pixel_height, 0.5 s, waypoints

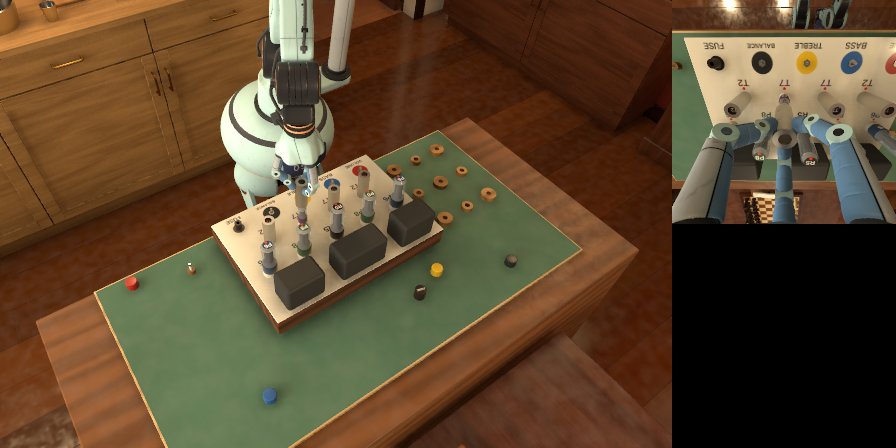R -54 800 777, -1 100 0, 100 1 8, 19, tips 0 -16 145, 15 9 146, -17 10 146. Base. Camera 999, 2 77 64, 100 -3 0

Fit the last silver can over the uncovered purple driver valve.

R301198154500500500485t500522487i472483479m530484479 B500500500
